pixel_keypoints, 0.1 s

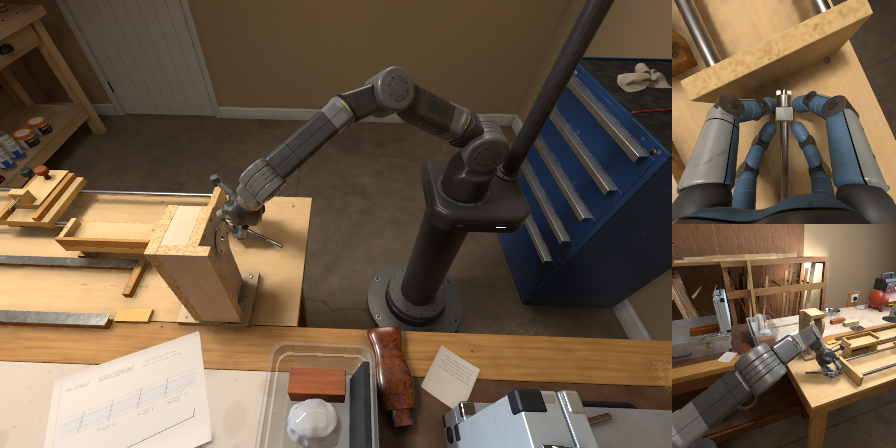R -277 -4 888, -49 35 80, 85 -2 53, 31, tips 0 -23 146, 24 0 146, 1 24 146, -24 -1 146. Camera 1560, 1 -65 -76

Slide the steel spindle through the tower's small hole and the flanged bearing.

R410472503391498505407497500t500499500i496500500m499496500r503501500
